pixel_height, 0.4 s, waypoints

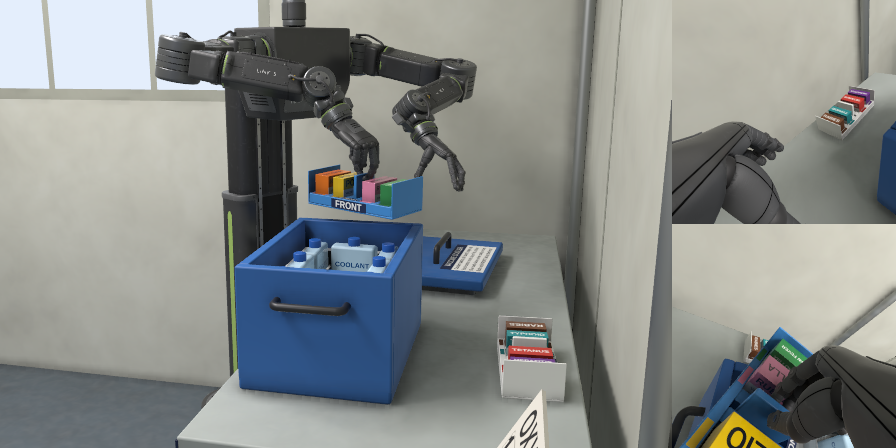R 58 250 1497, 6 100 8, 76 0 -65, 3, tips 11 31 104, 19 46 105, 4 46 105, -9 36 47, -18 36 42. L 224 298 1658, -17 94 -31, -87 1 50, 81, tips 13 11 103, 18 -90 104, 3 -90 105, -10 -90 102, -24 -88 86. Base. Camera 580, 0 23 97, 100 0 0

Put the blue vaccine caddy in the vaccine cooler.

R365174331500500500497t502520492i498489495m501491495r500499501l500500500 L435183282500500500500t500499500i500500500m500499500r500500500l500500500 B500503472
